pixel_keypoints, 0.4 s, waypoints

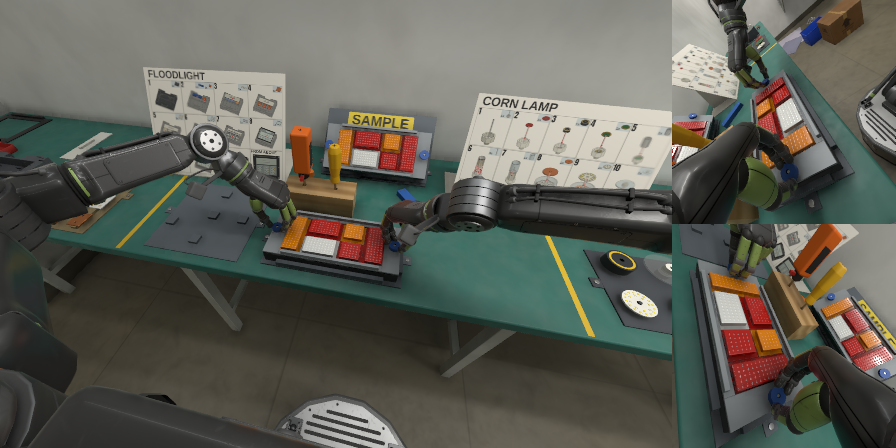R 134 43 573, 0 67 74, -51 -64 58, 16, tips 13 31 124, 24 62 125, 6 60 124, -10 42 56, -22 42 51. L -141 1 609, 0 67 74, -99 -9 8, 17, tips 14 -31 124, 24 -63 125, 6 -63 125, -11 -43 56, -22 -42 51. Base. Head 12 48. Camera 512, 0 -67 -75

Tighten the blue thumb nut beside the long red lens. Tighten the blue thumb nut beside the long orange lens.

R568469501558532508557521497t506524492i498490497m500492496r500500500l501499500 L430440498436496504442503492t503479493i498509497m500510496r500500500l500500500 B500500500
